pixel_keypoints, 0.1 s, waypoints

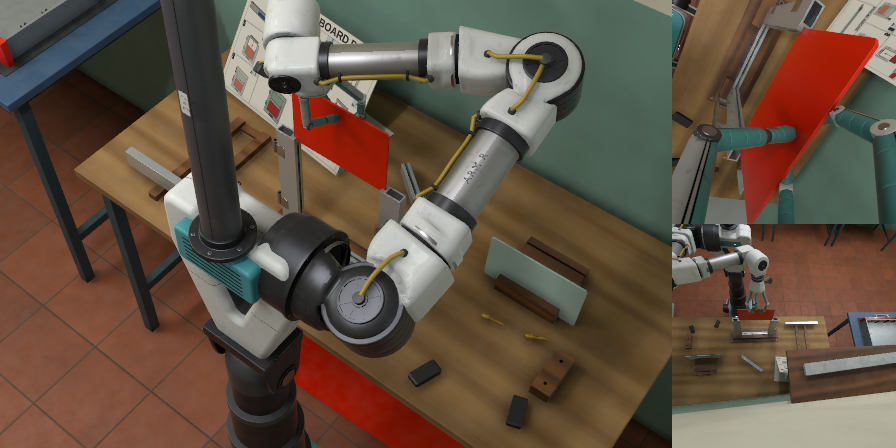R -2 -178 1564, 21 38 90, 59 -79 19, 28, tips 0 7 192, 22 16 200, -21 16 200. Base. Camera 1569, 0 -61 -79

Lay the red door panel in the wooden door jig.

R484330529489398526508360528t500529483i496475494m506474494 B500500500
